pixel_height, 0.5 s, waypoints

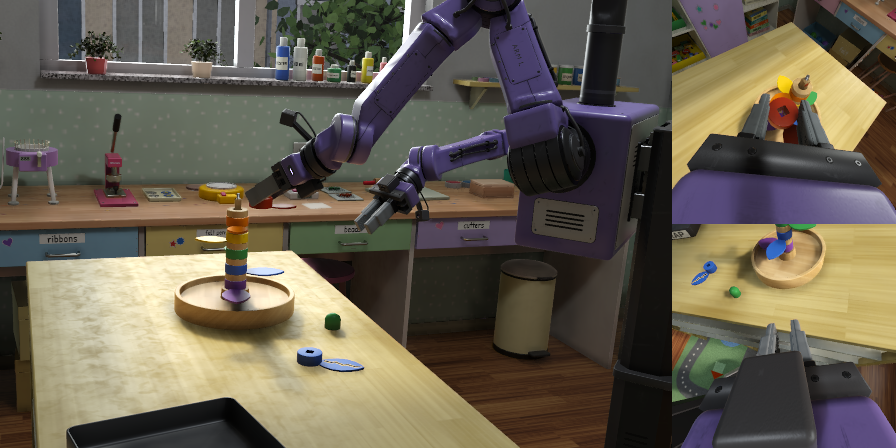R 87 402 1724, -62 57 -53, -65 0 76, 20. L -116 300 1475, -72 57 39, 48 0 88, 40. Camera 543, 1 23 97, 100 -6 0

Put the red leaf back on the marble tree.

R365223141 L259176273500500500490
